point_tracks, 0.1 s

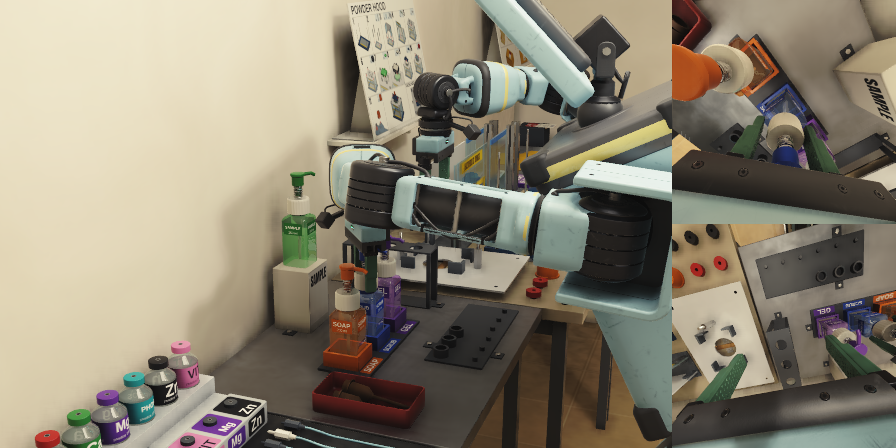R 203 -66 1830, 2 96 28, -40 26 -88, 110. L 56 106 1687, 2 96 29, -27 -27 92, 53. Base. Camera 1491, -2 -96 -28
0: (434.5, 133.3, 1.797)
1: (443.3, 184.0, 1.887)
2: (423.9, 198.5, 1.773)
10: (363.7, 218.3, 1.652)
11: (358.9, 272.6, 1.720)
12: (370.6, 285.5, 1.653)
base: (0.000, 0.000, 0.000)

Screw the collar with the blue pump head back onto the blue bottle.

0: (434.6, 133.5, 1.797)
1: (443.4, 184.2, 1.888)
2: (424.0, 198.7, 1.774)
10: (363.7, 217.8, 1.652)
11: (351.1, 274.0, 1.713)
12: (378.5, 283.2, 1.661)
